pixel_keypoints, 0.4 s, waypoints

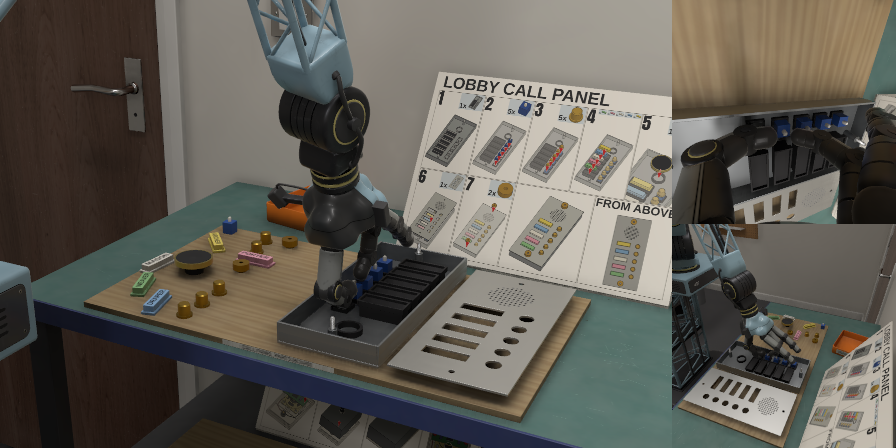R 27 83 1260, 15 78 61, 44 -61 66, 16, tips 0 -20 157, 30 110 168, 0 18 160, -30 110 168. Camera 557, 1 -94 -35

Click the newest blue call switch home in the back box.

R512459509517578505529551508t500500501i500514489m500501500r500513490
